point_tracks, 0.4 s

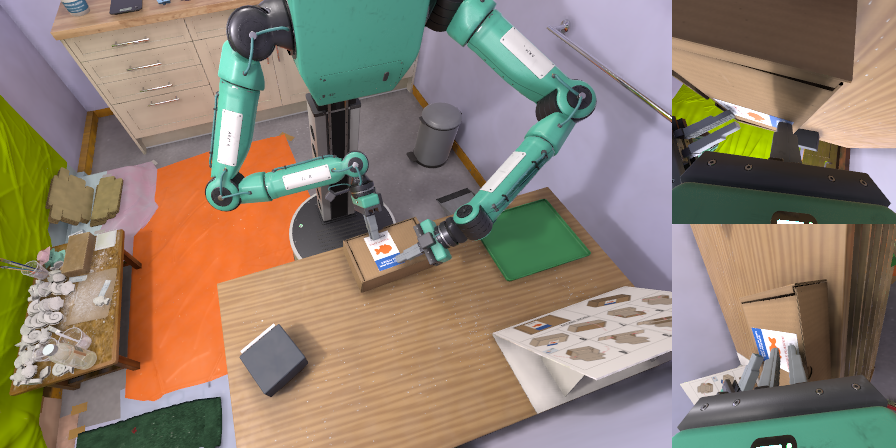R 109 31 933, 27 94 23, -21 -17 96, 13. L 179 94 891, -74 48 47, 29 86 -43, 0. Base. Camera 896, -3 -54 -84
0: (362.6, 193.7, 0.905)
1: (374.9, 234.9, 0.917)
2: (371.2, 232.6, 0.948)
10: (439.4, 237.2, 0.835)
11: (401.7, 260.7, 0.887)
12: (398.9, 254.1, 0.895)
base: (0.000, 0.000, 0.000)

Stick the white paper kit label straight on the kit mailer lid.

0: (354.2, 188.5, 0.875)
1: (368.3, 231.1, 0.889)
2: (363.3, 226.9, 0.932)
10: (449.6, 226.4, 0.814)
11: (413.4, 256.0, 0.864)
12: (406.7, 240.8, 0.884)
